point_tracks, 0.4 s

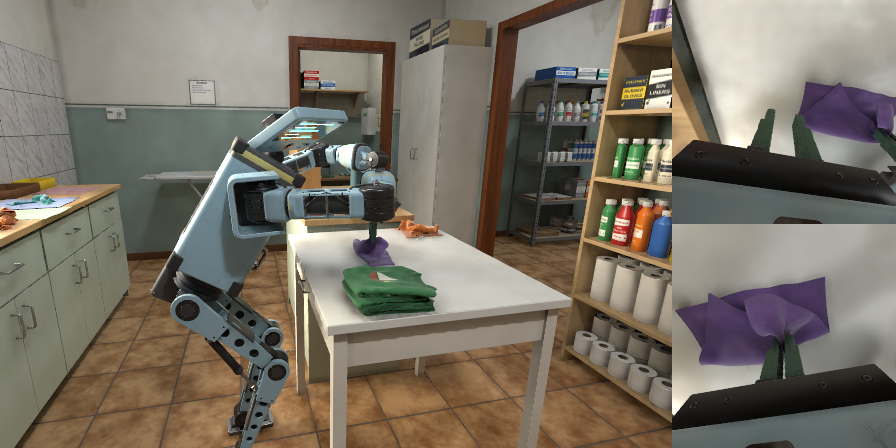R 134 56 1390, 0 97 24, 14 24 -96, 5. L 153 -59 1594, -8 97 22, 5 22 -97, 26. Base. Camera 1291, 1 -97 -25
0: (372.5, 206.3, 1.361)
1: (370.8, 237.4, 1.402)
2: (372.4, 239.4, 1.378)
10: (374.4, 180.4, 1.568)
11: (372.3, 209.9, 1.572)
12: (370.7, 207.9, 1.616)
base: (0.000, 0.000, 0.000)

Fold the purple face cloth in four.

0: (371.4, 206.2, 1.358)
1: (369.3, 237.5, 1.399)
2: (371.3, 239.3, 1.376)
